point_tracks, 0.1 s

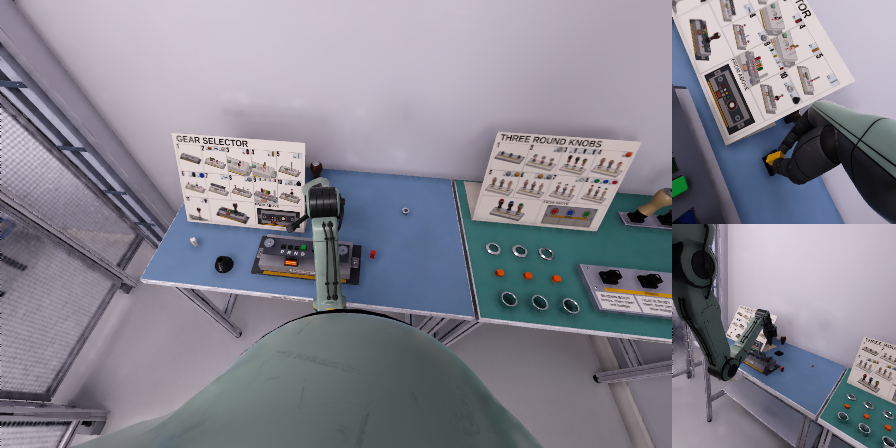R -45 -44 870, 20 41 89, -37 -81 45, 0, tips 19 43 148, 22 70 150, 8 53 77, -13 50 68. Base. Camera 1647, 0 -58 -81
0: (309.9, 189.5, 0.763)
1: (321.8, 211.6, 0.866)
2: (319.6, 206.6, 0.875)
3: (0.019, 0.043, 0.148)
4: (0.022, 0.070, 0.150)
5: (0.008, 0.053, 0.077)
6: (-0.013, 0.050, 0.068)
base: (0.000, 0.000, 0.000)

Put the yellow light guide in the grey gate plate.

0: (291.6, 194.9, 0.742)
1: (306.4, 218.2, 0.842)
2: (305.2, 212.8, 0.852)
3: (0.020, 0.055, 0.145)
4: (0.023, 0.059, 0.146)
5: (0.008, 0.054, 0.076)
6: (-0.013, 0.051, 0.068)
